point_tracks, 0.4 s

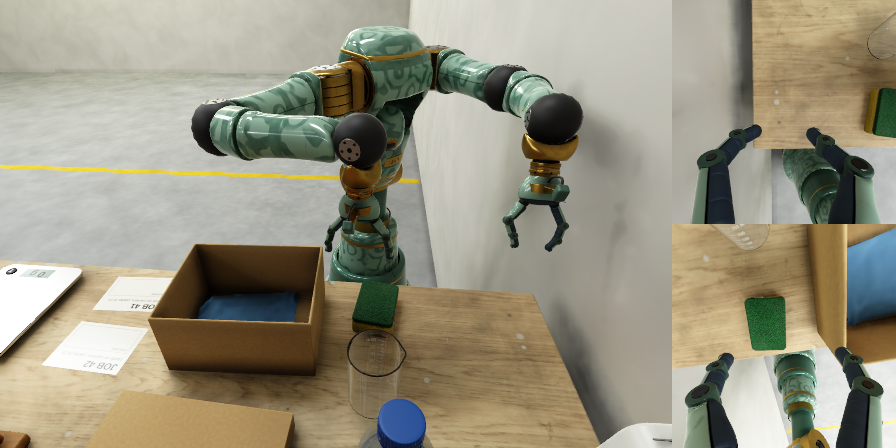R 34 39 568, 2 82 57, -98 -10 19, 81, tips 0 -46 96, 0 45 97. L 282 28 548, -5 97 22, -98 -8 15, 35, tips 0 23 96, 0 -23 96. Camera 490, -2 -83 -55
0: (358.4, 177.6, 0.500)
1: (391.4, 253.2, 0.558)
2: (324.7, 245.2, 0.578)
3: (0.000, -0.046, 0.096)
4: (0.000, 0.045, 0.097)
10: (545.4, 157.8, 0.521)
11: (511.1, 240.5, 0.552)
12: (551.8, 243.9, 0.544)
13: (0.000, 0.023, 0.096)
14: (0.000, -0.023, 0.096)

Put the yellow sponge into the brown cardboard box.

0: (381.2, 210.9, 0.532)
1: (410.3, 280.6, 0.588)
2: (346.7, 271.0, 0.610)
3: (0.000, -0.046, 0.097)
4: (0.000, 0.046, 0.097)
10: (545.3, 158.1, 0.521)
11: (511.0, 240.7, 0.552)
12: (551.6, 244.2, 0.543)
